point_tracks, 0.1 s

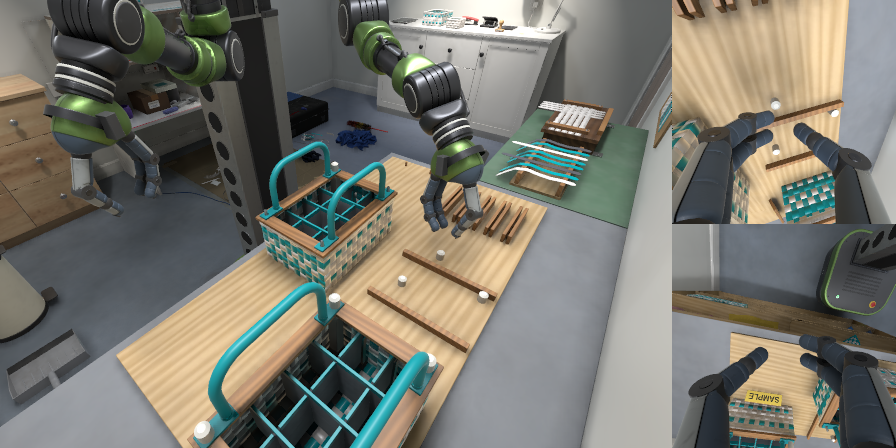R -313 -42 493, 3 77 64, 38 -60 71, 34, tips 0 -26 146, 12 25 147, -12 25 147. L 203 2 588, 3 90 43, 53 35 -77, 21, tips 0 19 146, 12 -19 147, -12 -19 147. Base. Camera 1273, -3 -77 -64
0: (88.7, 118.6, 0.417)
1: (113.6, 205.5, 0.474)
2: (143.2, 186.4, 0.512)
3: (0.000, -0.026, 0.146)
4: (0.012, 0.025, 0.147)
5: (-0.012, 0.025, 0.147)
10: (456.0, 159.0, 0.536)
11: (456.6, 228.5, 0.572)
12: (438.5, 220.4, 0.604)
13: (0.000, 0.019, 0.146)
14: (0.012, -0.019, 0.147)
15: (-0.012, -0.019, 0.147)
base: (0.000, 0.000, 0.000)

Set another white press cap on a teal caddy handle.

0: (89.0, 118.4, 0.417)
1: (113.7, 205.4, 0.475)
2: (143.4, 186.2, 0.513)
4: (0.012, 0.025, 0.146)
5: (-0.012, 0.025, 0.146)
10: (452.7, 173.7, 0.551)
11: (454.3, 240.6, 0.586)
12: (436.7, 232.4, 0.618)
14: (0.012, -0.020, 0.147)
